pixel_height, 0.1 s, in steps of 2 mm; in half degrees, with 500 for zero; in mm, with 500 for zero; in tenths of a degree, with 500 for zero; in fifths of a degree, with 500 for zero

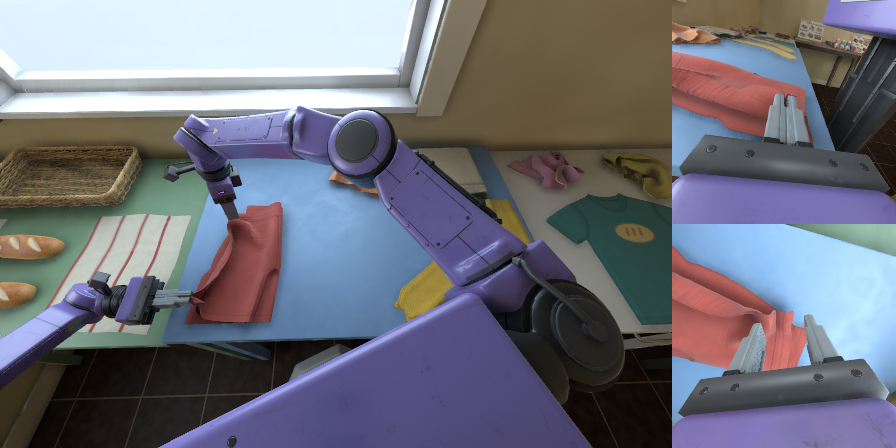R -279 530 394, -9 100 -3, -41 -1 91, 51. L -330 557 160, 100 4 6, 6 0 -100, 3. Base. Head -24 57. Camera 1433, 0 84 54, 100 0 0

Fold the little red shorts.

R229206450502476498497 L186297438500500500497 B500500500
